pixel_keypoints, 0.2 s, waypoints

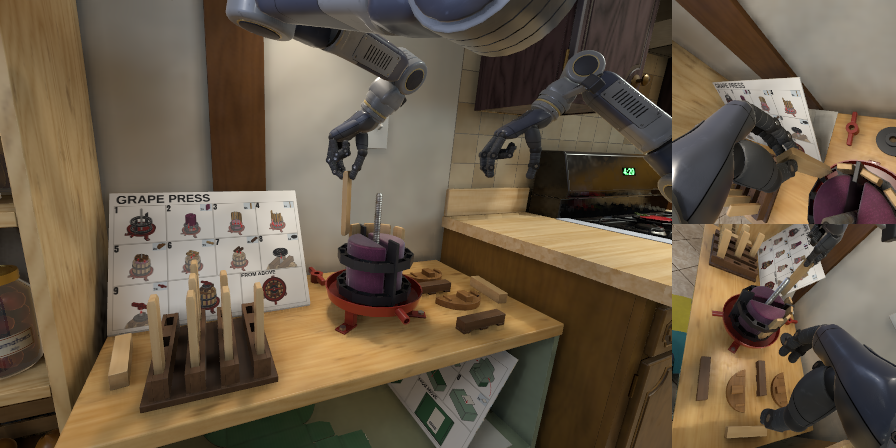R 385 -115 712, -3 97 24, -99 -6 12, 69, tips 15 4 124, 24 89 126, 6 88 125, -10 40 66, -21 39 59. L 26 -115 732, -4 97 25, 92 13 -37, 7, tips 15 -35 124, 23 -57 125, 6 -57 125, -10 -42 56, -22 -41 51. Base. Camera 383, 4 -97 -23

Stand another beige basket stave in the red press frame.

R680337500t500500500i500500500m500500500r500500500l500500500 L513356507514437508506437505t502483494i499508497m500507496r500500500l501501501 B500500500
